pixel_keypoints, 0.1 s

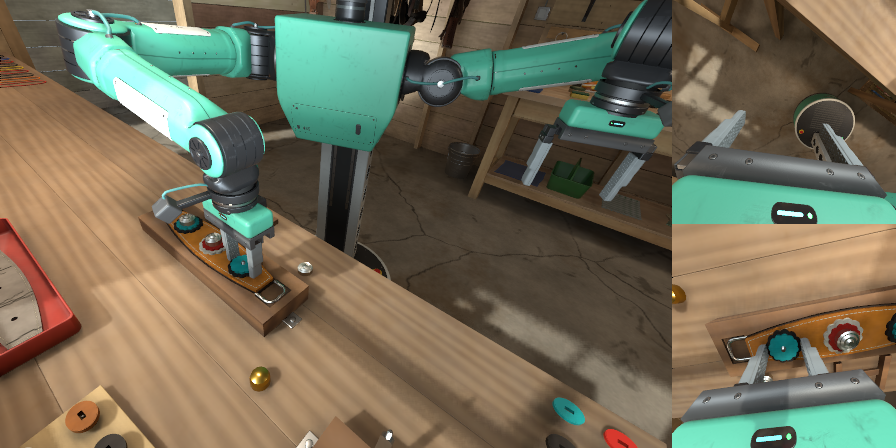R -156 63 517, -8 79 61, -78 -43 45, 49. L 378 -65 495, -9 79 60, -96 -23 16, 110. Base. Camera 430, 8 -79 -60

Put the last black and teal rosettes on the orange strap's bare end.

R400468505420570506396542501 L776327500687427500773452500 B500500500
